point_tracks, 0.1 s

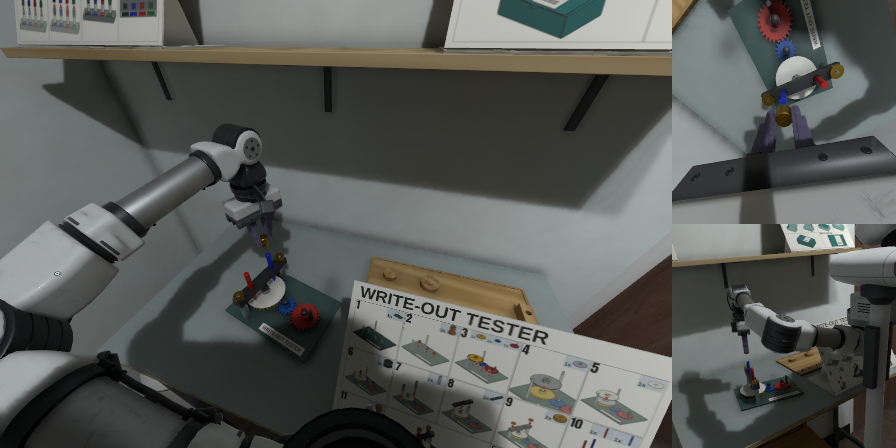R -175 33 551, 0 78 63, -64 48 -60, 21. Base. Camera 1474, 0 -78 -63
0: (250.5, 193.9, 0.476)
1: (268.9, 232.7, 0.563)
2: (254.7, 241.5, 0.538)
base: (0.000, 0.000, 0.000)

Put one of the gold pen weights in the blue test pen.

0: (251.8, 198.5, 0.481)
1: (269.0, 236.4, 0.568)
2: (256.8, 244.2, 0.547)
